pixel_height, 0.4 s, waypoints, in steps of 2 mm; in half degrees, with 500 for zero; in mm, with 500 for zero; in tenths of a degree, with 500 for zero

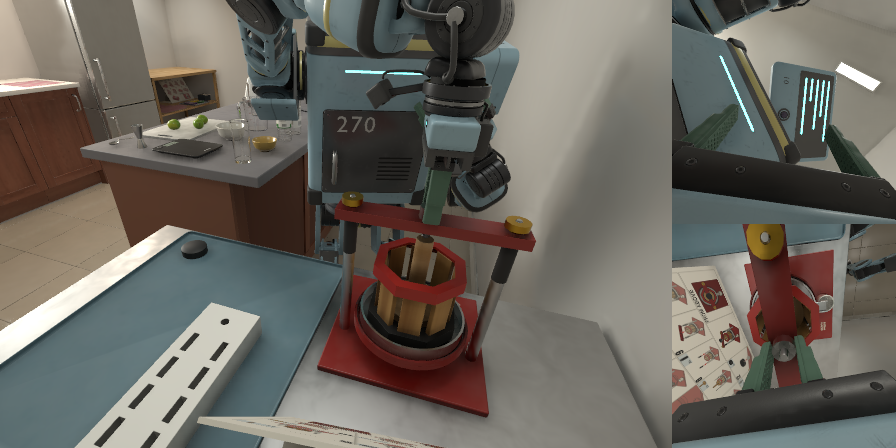R 131 192 380, 0 100 0, 20 0 98, 28. L 225 102 719, -59 -79 14, 63 -56 -54, 110. Base. Camera 1337, 2 50 87, 100 -3 0

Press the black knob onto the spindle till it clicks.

R431205574500501500514 L443094617 B500500500
